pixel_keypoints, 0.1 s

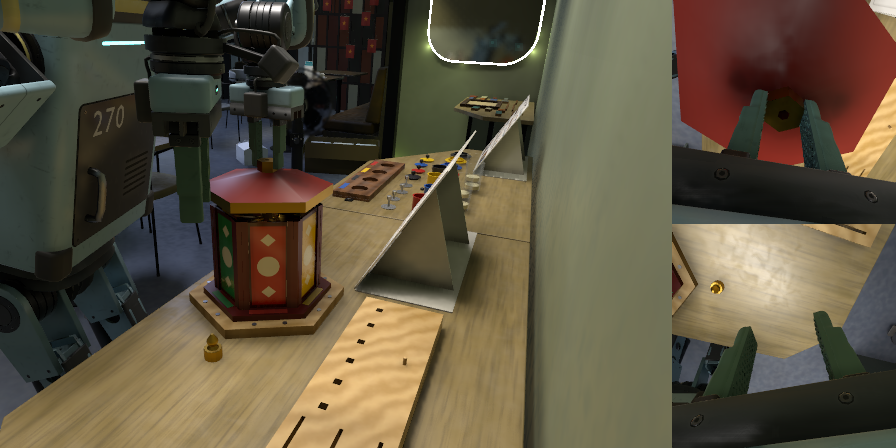R -139 -24 473, -5 93 36, 13 37 -92, 50. L -115 -108 802, -4 93 37, 93 17 -33, 29. Base. Camera 468, 4 -93 -37

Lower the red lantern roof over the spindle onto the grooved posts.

R353274500 L430298503436409508426407496 B500500500
